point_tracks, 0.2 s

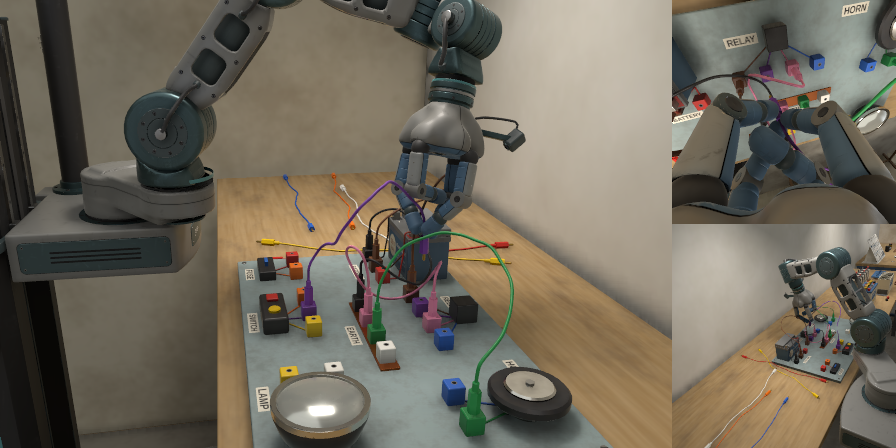R 116 0 783, -21 98 6, -64 -9 -76, 0, tips 0 -21 158, 8 0 156, 0 -23 109, -8 0 156. Base. Camera 1247, 1 -95 -32
0: (442.1, 134.2, 0.777)
1: (426.4, 223.9, 0.791)
2: (418.4, 222.5, 0.776)
3: (0.000, -0.021, 0.158)
4: (0.008, 0.000, 0.156)
5: (0.000, -0.023, 0.109)
6: (-0.008, 0.000, 0.156)
base: (0.000, 0.000, 0.000)

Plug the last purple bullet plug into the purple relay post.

0: (440.3, 156.8, 0.786)
1: (425.4, 245.2, 0.799)
2: (417.5, 244.2, 0.784)
3: (0.000, -0.020, 0.158)
4: (0.002, 0.000, 0.152)
5: (0.000, -0.023, 0.110)
6: (-0.002, 0.000, 0.152)
